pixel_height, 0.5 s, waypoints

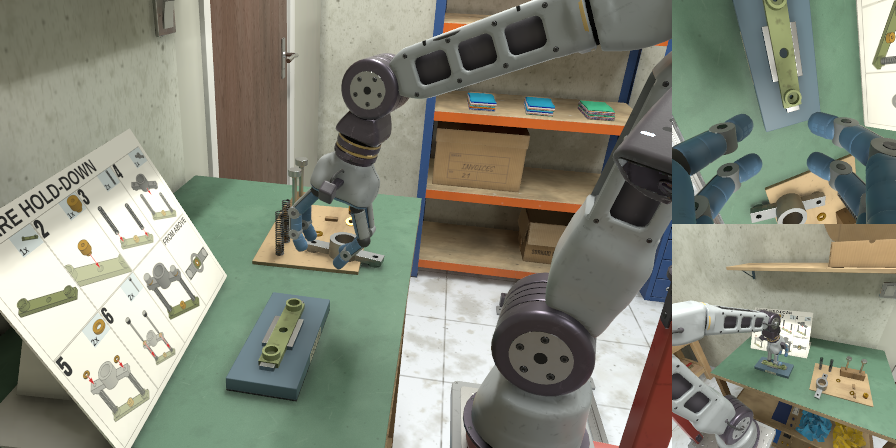R -4 392 773, -25 96 9, -91 -27 33, 42, tips 18 -31 146, 18 27 145, -18 27 145, -18 -27 145. Base. Camera 533, 1 42 91, 100 -3 0

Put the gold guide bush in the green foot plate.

R341203126523455477508t500498501i500506501m500506501r500494501 B500500500
